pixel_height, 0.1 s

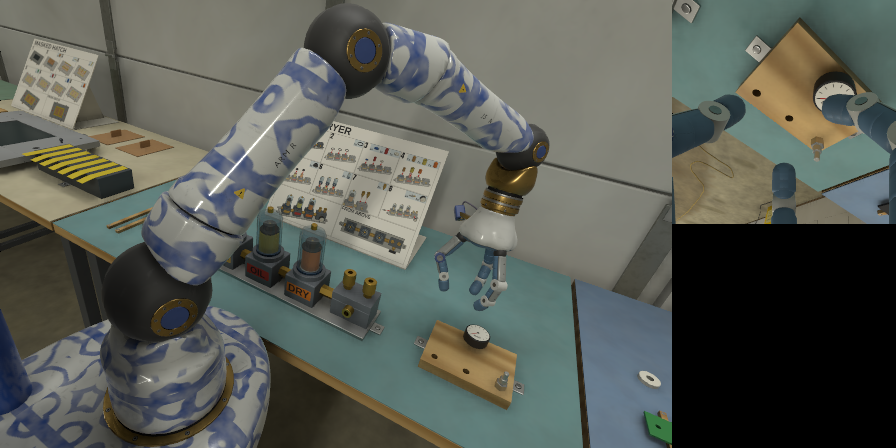R 278 382 505, -12 97 -21, 96 5 -29, 58, tips 0 -37 146, 32 18 147, -32 19 146. Base. Camera 510, 6 48 87, 99 -13 0

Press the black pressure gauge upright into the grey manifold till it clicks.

R476296122500483505499t500500500i500500500m500499500 B500500500
